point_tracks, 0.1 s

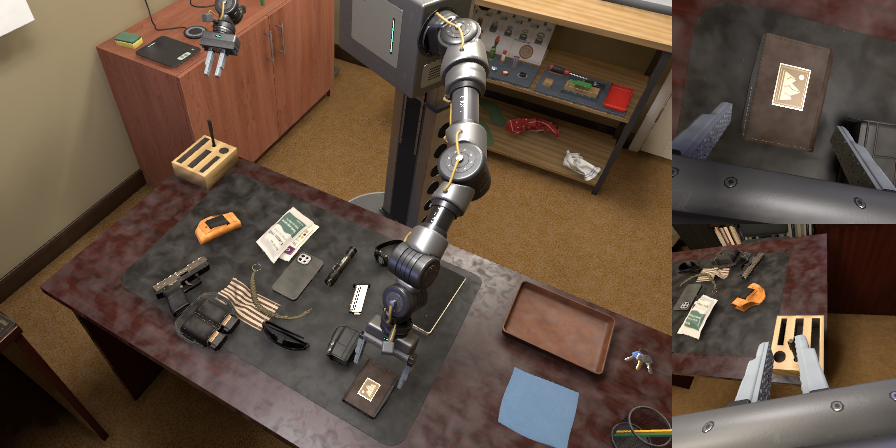R -376 -462 1578, -22 97 -11, -97 -20 17, 24. L 100 333 1181, -22 86 46, -84 -40 36, 103. Base. Camera 1890, 1 -67 -74
0: (221.3, 35.0, 1.591)
1: (218.4, 72.6, 1.574)
2: (205.0, 70.4, 1.581)
10: (392.9, 328.5, 1.126)
11: (355.7, 355.4, 1.203)
12: (402.7, 382.6, 1.159)
base: (0.000, 0.000, 0.000)

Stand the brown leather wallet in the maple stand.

0: (221.3, 34.9, 1.591)
1: (218.4, 72.6, 1.574)
2: (205.0, 70.4, 1.582)
10: (392.0, 333.6, 1.142)
11: (355.3, 359.9, 1.219)
12: (401.7, 386.9, 1.175)
